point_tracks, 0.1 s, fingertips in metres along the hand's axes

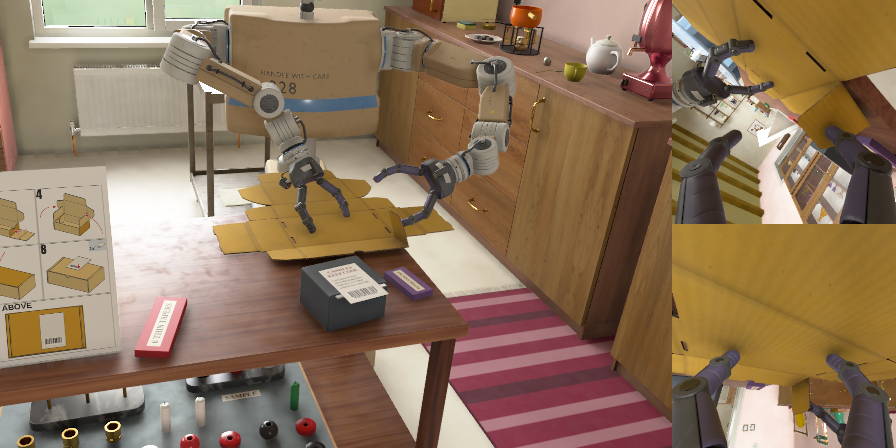R -16 -12 1556, 45 89 -3, 65 -31 70, 101, tips 0 -60 146, 0 58 146. L 124 -53 1494, -89 43 -18, 46 85 -26, 98, tips 0 57 147, 0 -58 147. Base. Camera 1497, 6 -89 -44
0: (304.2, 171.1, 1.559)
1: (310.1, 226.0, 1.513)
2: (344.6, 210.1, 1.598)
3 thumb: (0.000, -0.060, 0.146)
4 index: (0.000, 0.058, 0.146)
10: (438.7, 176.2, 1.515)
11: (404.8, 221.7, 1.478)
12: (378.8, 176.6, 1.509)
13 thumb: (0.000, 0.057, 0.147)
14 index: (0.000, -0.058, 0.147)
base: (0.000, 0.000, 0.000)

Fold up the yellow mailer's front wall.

0: (304.4, 174.3, 1.563)
1: (310.5, 229.1, 1.519)
2: (343.7, 213.6, 1.602)
3 thumb: (0.000, -0.056, 0.147)
4 index: (0.000, 0.059, 0.147)
10: (432.6, 171.8, 1.534)
11: (400.4, 214.3, 1.486)
12: (374.5, 180.6, 1.545)
13 thumb: (0.000, 0.049, 0.147)
